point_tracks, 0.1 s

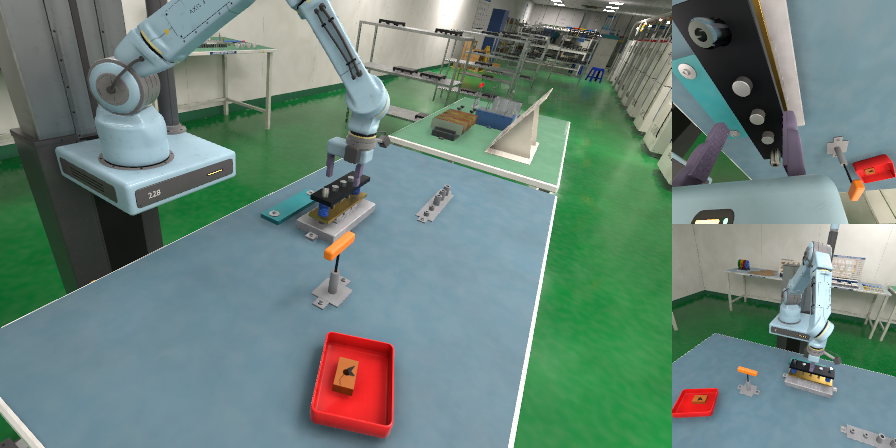R 45 -105 885, -12 84 52, 84 37 -39, 66. Base. Camera 486, 13 -85 -52
0: (361.5, 131.3, 0.822)
1: (338.5, 174.1, 0.902)
2: (369.2, 185.4, 0.868)
base: (0.000, 0.000, 0.000)

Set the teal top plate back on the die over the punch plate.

0: (362.9, 111.9, 0.801)
1: (339.3, 157.5, 0.880)
2: (370.7, 168.4, 0.847)
